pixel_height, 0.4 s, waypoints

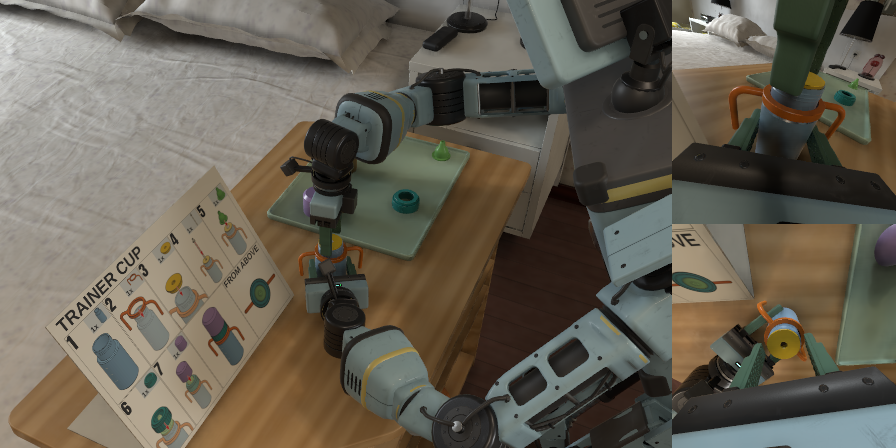R -6 872 1002, -1 100 0, 25 0 97, 56. L -7 948 1009, -12 18 98, 99 0 12, 59. Base. Camera 996, 0 64 77, 100 0 0

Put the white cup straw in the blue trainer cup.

R333212156500500499470 L329264047500500500490 B500500500
